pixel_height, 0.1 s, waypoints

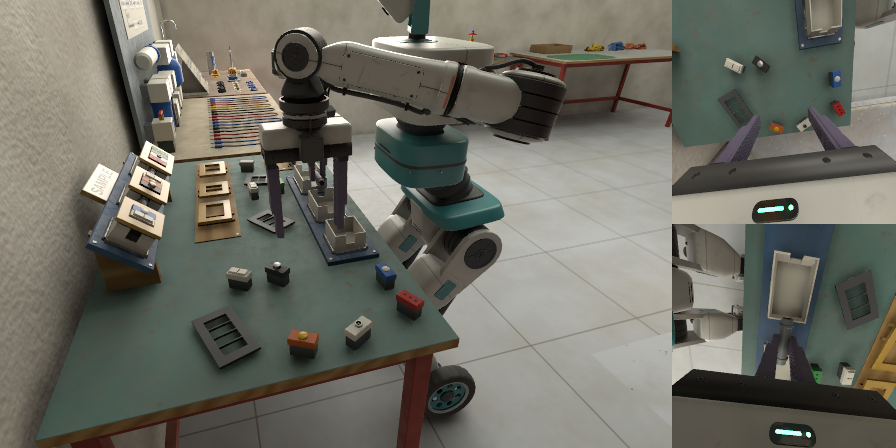R -55 426 1044, 0 100 0, -96 0 -29, 18. L -45 320 575, 0 100 0, 96 0 28, 88. Base. Camera 508, 0 49 87, 100 1 0

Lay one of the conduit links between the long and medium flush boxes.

R317179068500501500482 L309223188500501500500 B500500500
